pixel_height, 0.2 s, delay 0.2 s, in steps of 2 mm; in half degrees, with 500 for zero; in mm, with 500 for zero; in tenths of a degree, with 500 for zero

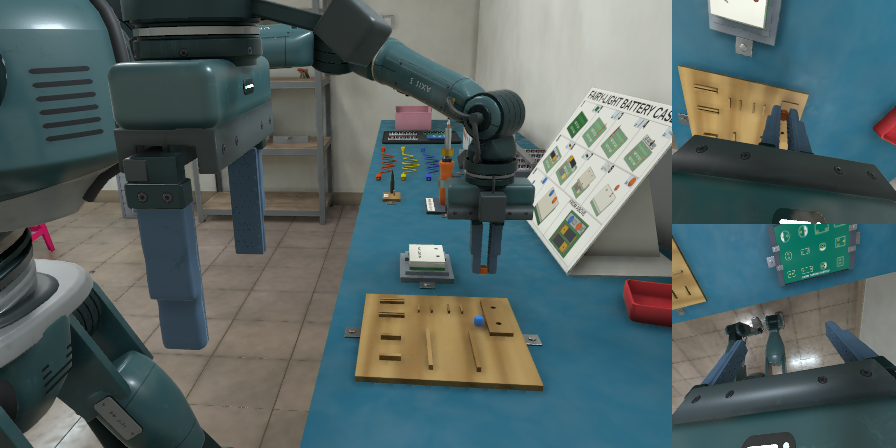R -70 127 283, 0 100 0, -11 0 -99, 110. L 203 302 681, 1 100 0, 99 -1 -12, 11. Base. Camera 1172, -1 33 94, 100 2 0

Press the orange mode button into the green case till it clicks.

R222270523 L449240436500500501497 B500500500
